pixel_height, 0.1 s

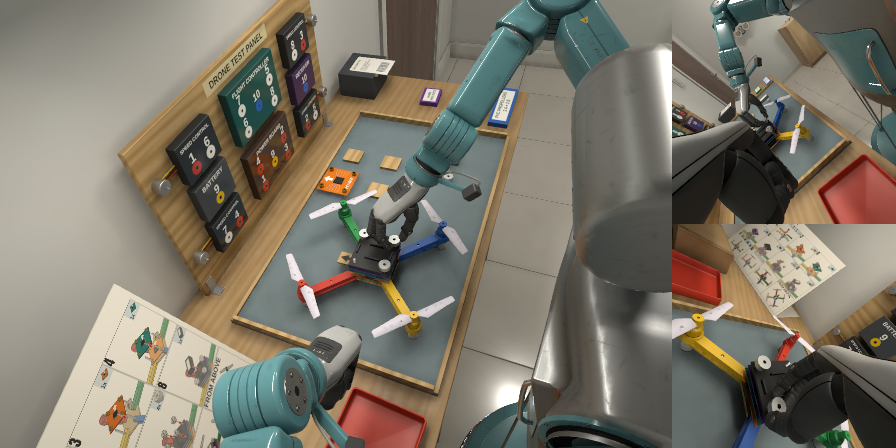R 37 678 545, 1 100 0, -96 1 -29, 13, tips 15 34 124, 24 62 125, 6 62 125. L -56 595 239, 0 100 0, -40 0 -92, 0, tips 21 -44 80, 17 -47 124, 6 -43 74. Base. Camera 778, -8 75 66, 99 11 0

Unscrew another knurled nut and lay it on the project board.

R394237100500473500487t500510497i499495499m500496499 L343382182500500500500t501500499i499499501m500500500 B500500500
